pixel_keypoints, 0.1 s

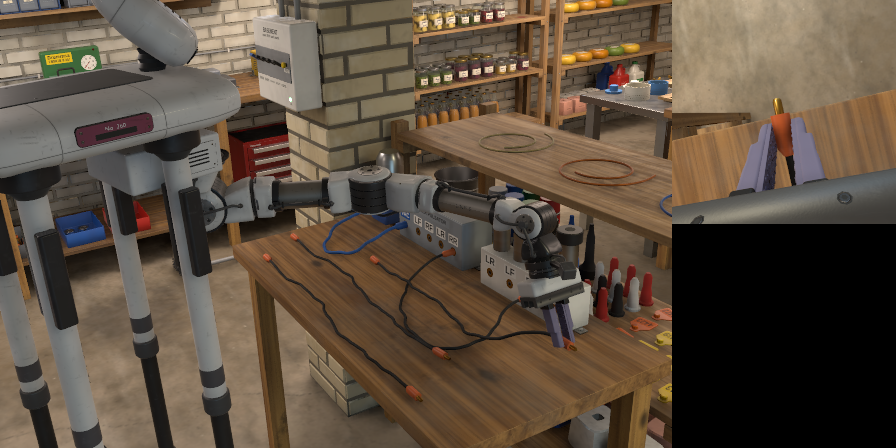R 417 211 1334, 24 97 1, -89 23 -39, 15. Base. Camera 858, -6 -92 -38

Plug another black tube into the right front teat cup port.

R709575500729667498720671502
